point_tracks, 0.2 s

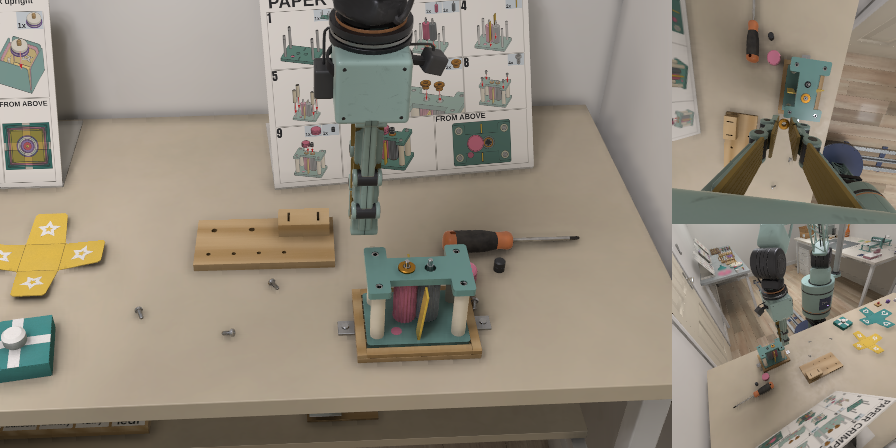R 34 -17 1132, -1 77 63, 5 63 -77, 21. Base. Camera 869, 0 -77 -63
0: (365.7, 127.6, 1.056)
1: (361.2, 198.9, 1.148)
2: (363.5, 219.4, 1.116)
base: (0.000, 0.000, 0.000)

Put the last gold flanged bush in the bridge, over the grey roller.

0: (412.9, 134.1, 1.034)
1: (406.4, 208.6, 1.123)
2: (409.3, 225.5, 1.097)
